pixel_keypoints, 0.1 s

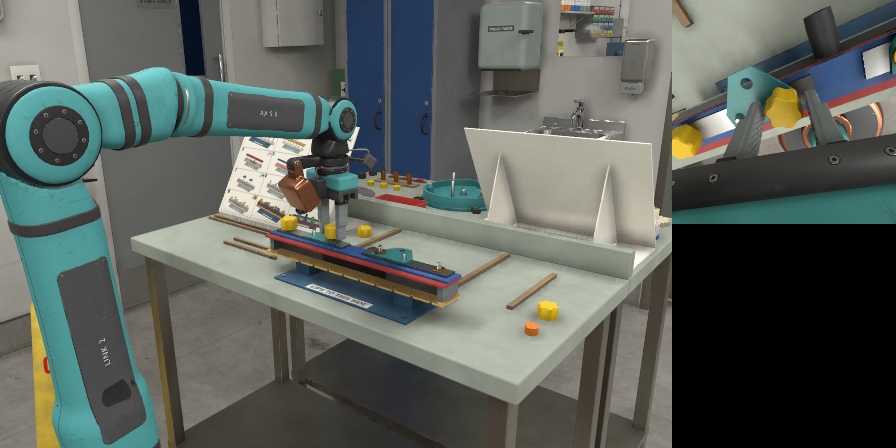R -7 13 1193, 2 95 30, 61 23 -76, 44. Base. Camera 477, -3 -95 -30

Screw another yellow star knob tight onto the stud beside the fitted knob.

R494421500493506487499510512 B500500500
